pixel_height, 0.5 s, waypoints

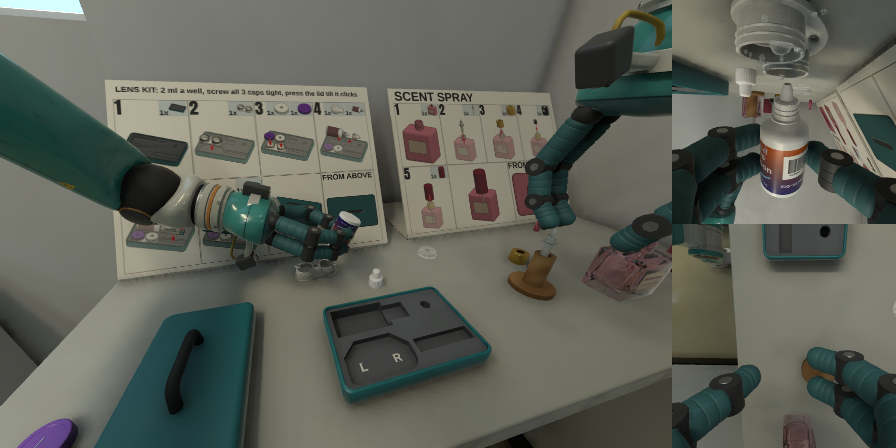R 228 86 181, 0 100 -1, -30 1 95, 32, tips 0 -25 145, 12 24 147, -12 24 147. L 3 150 283, 96 27 11, -11 0 99, 26, tips 0 21 145, 12 -21 146, -12 -22 146. Base. Head -14 26. Camera 216, 0 44 90, 100 0 0

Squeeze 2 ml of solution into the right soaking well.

R590221131500500500501t500499500i500500500m500500500 L337231066500500500486t500487495i500510497m500510497 E500499
